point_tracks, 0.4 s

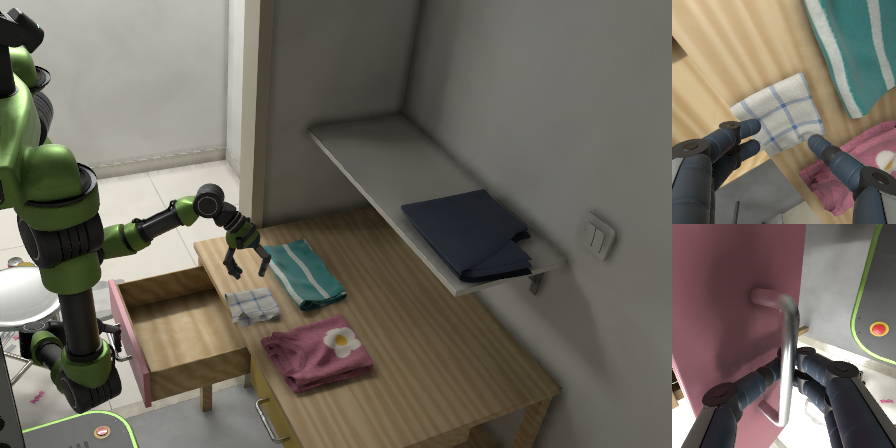R -595 330 1940, 43 43 79, -67 74 -4, 0, tips 0 -4 143, 12 2 145, -12 2 146. L -233 129 1934, 9 84 53, 99 0 -16, 46, tips 0 32 145, 12 -31 147, -12 -31 147. Base. Camera 2104, 10 -81 -58
0: (83.8, 330.8, 1.845)
1: (117.6, 342.0, 1.940)
2: (112.5, 347.5, 1.939)
3: (0.000, -0.004, 0.143)
4: (0.012, 0.002, 0.145)
5: (-0.012, 0.002, 0.146)
10: (241.5, 233.6, 1.870)
11: (260.4, 270.8, 1.929)
12: (236.6, 270.6, 1.939)
13: (0.000, 0.032, 0.145)
14: (0.012, -0.031, 0.147)
15: (-0.012, -0.031, 0.147)
base: (0.000, 0.000, 0.000)

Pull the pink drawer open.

0: (83.1, 330.9, 1.844)
1: (117.0, 342.0, 1.939)
2: (111.9, 347.5, 1.938)
3: (0.000, 0.005, 0.139)
4: (0.012, -0.004, 0.142)
5: (-0.012, -0.005, 0.142)
10: (241.5, 233.6, 1.870)
11: (260.3, 270.8, 1.929)
12: (236.7, 270.6, 1.939)
13: (0.000, 0.033, 0.145)
14: (0.012, -0.030, 0.147)
15: (-0.012, -0.030, 0.147)
base: (-0.016, 0.000, 0.000)
